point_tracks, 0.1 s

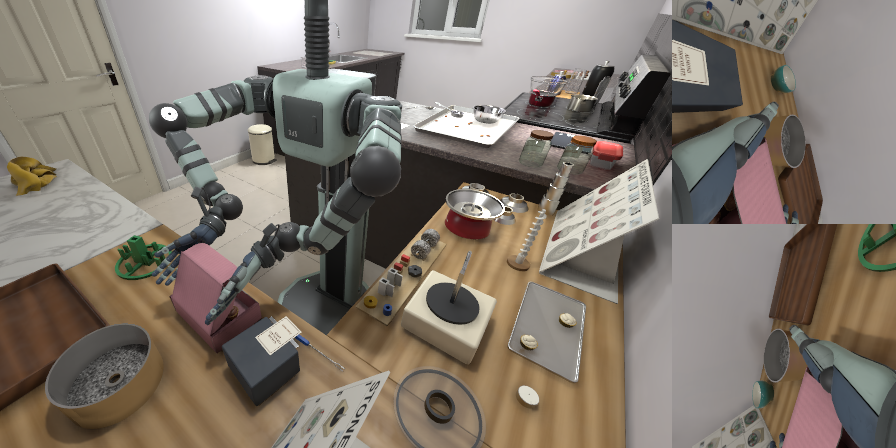R -355 79 685, 7 40 -91, -74 64 23, 23, tips 47 87 62, 22 118 85, 4 129 86, -13 121 82. L -273 110 638, -95 -7 -29, 0 -97 23, 25, tips 47 -87 63, 22 -119 83, 4 -129 86, -11 -121 82. Base. Camera 651, 2 -81 -58
0: (194.4, 234.9, 0.794)
1: (181.5, 252.3, 0.680)
2: (169.4, 264.3, 0.689)
3: (0.047, 0.087, 0.062)
4: (0.022, 0.118, 0.085)
5: (0.004, 0.129, 0.086)
6: (-0.013, 0.121, 0.082)
10: (262.4, 277.3, 0.673)
11: (204.3, 265.5, 0.643)
12: (202.2, 287.3, 0.633)
13: (0.047, -0.087, 0.063)
14: (0.022, -0.119, 0.083)
15: (0.004, -0.129, 0.086)
16: (-0.011, -0.121, 0.082)
base: (0.000, 0.000, 0.000)

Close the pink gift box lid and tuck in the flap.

0: (197.3, 236.7, 0.802)
1: (186.3, 252.5, 0.687)
2: (174.1, 264.8, 0.696)
4: (0.023, 0.120, 0.082)
6: (-0.021, 0.120, 0.083)
10: (264.0, 278.8, 0.683)
11: (207.6, 264.4, 0.653)
12: (204.4, 285.9, 0.643)
14: (0.023, -0.121, 0.080)
15: (0.004, -0.128, 0.086)
16: (-0.021, -0.119, 0.085)
